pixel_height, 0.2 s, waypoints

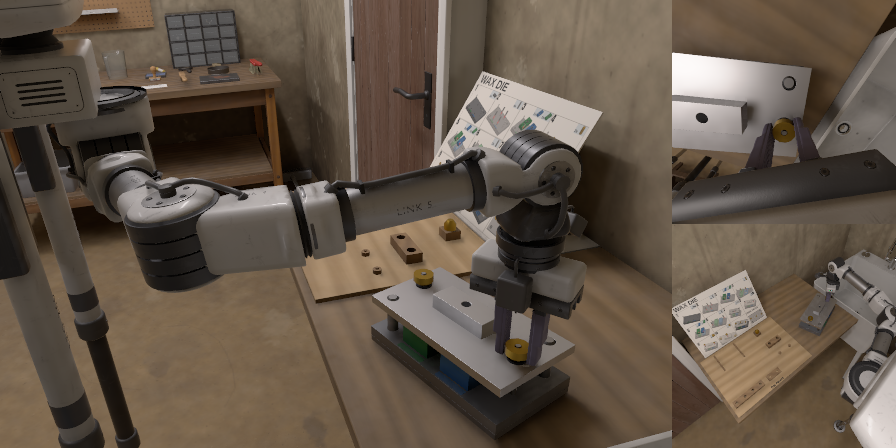R 195 421 523, 1 100 0, 79 -1 -61, 27. Base. Camera 519, -2 43 90, 100 5 0

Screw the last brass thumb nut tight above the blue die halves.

R516346097500563501473 B500500500
